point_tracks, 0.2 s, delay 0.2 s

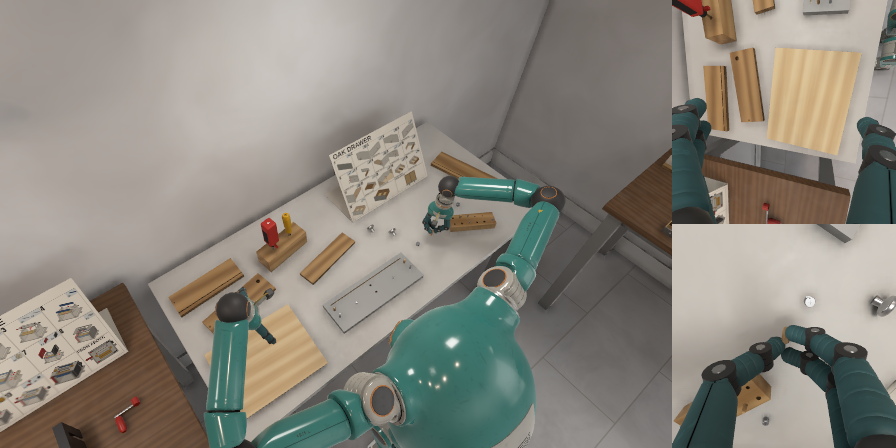R 368 19 1612, -4 61 79, -91 -35 23, 0, tips 0 -8 145, 12 9 147, -12 4 145. L -215 247 1153, 3 27 96, 60 76 -23, 126, tips 0 80 143, 12 -79 144, -12 -79 144. Base. Camera 1403, -2 -60 -80
0: (440.4, 207.7, 1.517)
1: (435.6, 229.0, 1.610)
2: (430.5, 227.2, 1.615)
3: (0.000, -0.008, 0.145)
4: (0.012, 0.009, 0.147)
5: (-0.012, 0.004, 0.145)
10: (244.4, 311.8, 1.037)
11: (270.2, 337.5, 1.136)
12: (239.6, 293.2, 1.169)
13: (0.000, 0.080, 0.143)
14: (0.012, -0.079, 0.144)
15: (-0.012, -0.079, 0.144)
base: (0.000, 0.000, 0.000)

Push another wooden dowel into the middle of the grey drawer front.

0: (419.0, 226.1, 1.476)
1: (415.7, 246.9, 1.569)
2: (410.3, 246.4, 1.570)
3: (0.000, -0.003, 0.143)
4: (0.012, 0.003, 0.144)
5: (-0.012, 0.005, 0.145)
10: (244.3, 311.8, 1.037)
11: (270.1, 337.5, 1.136)
12: (239.6, 293.2, 1.169)
